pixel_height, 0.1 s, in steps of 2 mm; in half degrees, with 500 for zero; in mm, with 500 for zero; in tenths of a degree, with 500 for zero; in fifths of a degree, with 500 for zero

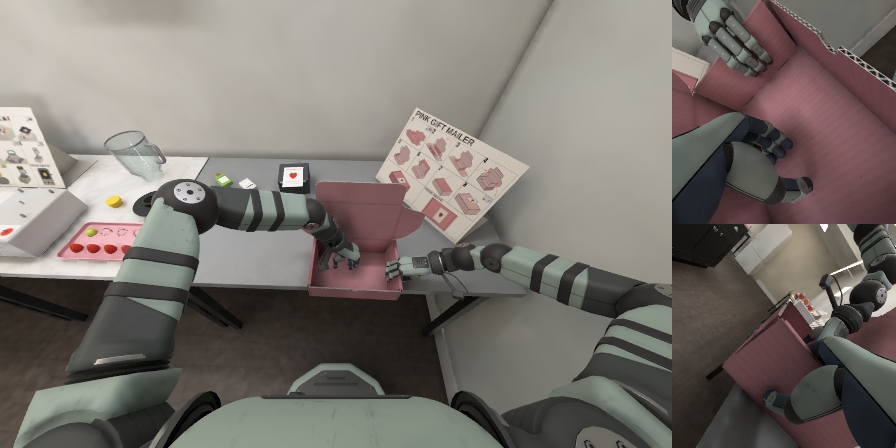R 174 626 278, -39 92 2, -92 -39 4, 15, tips 13 28 103, 17 55 105, 3 56 105, -10 57 102. L 23 633 326, -24 97 -3, -96 -24 -12, 35, tips 13 -16 105, 18 -64 106, 3 -63 105, -11 -64 103. Base. Head 0 52. Camera 1454, 0 79 61, 100 0 0

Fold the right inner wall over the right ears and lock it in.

R394278414500500502485t503524489i500484494m500492497r500497499 L341266407500500502504t500499500i500494500m500500500 B500500500
